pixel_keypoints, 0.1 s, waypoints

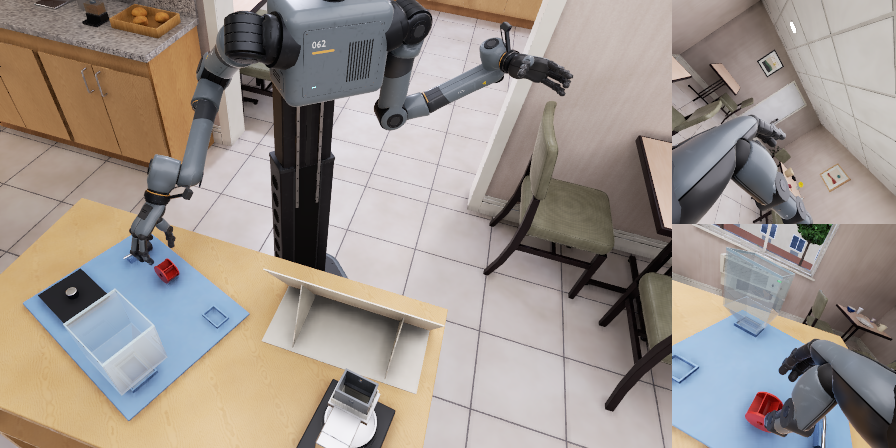R -478 73 1231, 10 78 62, -62 54 -57, 56, tips 17 11 124, 27 83 125, 6 83 125, -13 40 67. L 543 -384 1187, -15 61 -78, -98 -17 5, 96, tips 17 13 122, 29 -106 123, 6 -107 125, -18 -107 121. Base. Camera 1105, 7 -68 -73

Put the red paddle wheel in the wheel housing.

R307487504333528501313550505t500500500i500501500m500500500r500500501 L697256500 B500500500
